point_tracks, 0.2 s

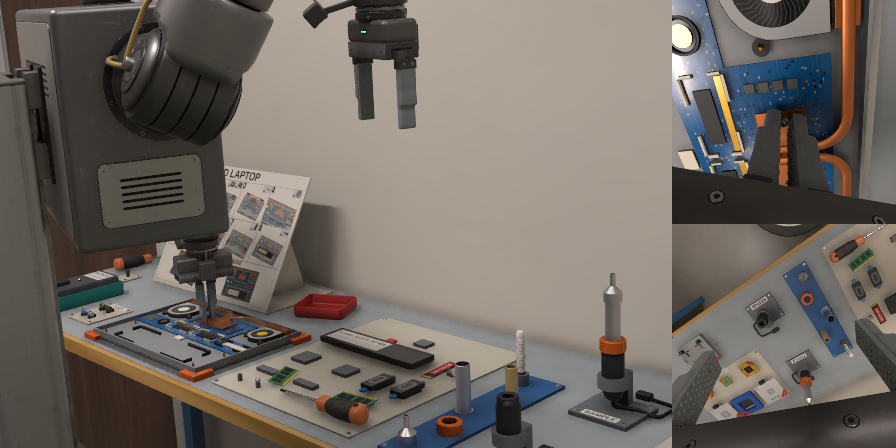R 64 -141 1313, 6 97 23, -39 -19 90, 110. L -258 177 2058, 7 97 23, 93 -14 35, 8. Base. Camera 1457, -6 -97 -23
0: (379.8, 18.5, 1.286)
1: (407.5, 118.2, 1.255)
2: (363.8, 109.1, 1.372)
10: (201.1, 253.4, 2.031)
11: (213.4, 309.7, 2.063)
12: (200.1, 312.1, 2.053)
base: (0.000, 0.000, 0.000)

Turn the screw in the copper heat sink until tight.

0: (380.0, 18.5, 1.285)
1: (407.8, 118.3, 1.254)
2: (364.0, 109.2, 1.371)
10: (201.2, 252.9, 2.031)
11: (213.4, 310.3, 2.056)
12: (200.2, 310.7, 2.060)
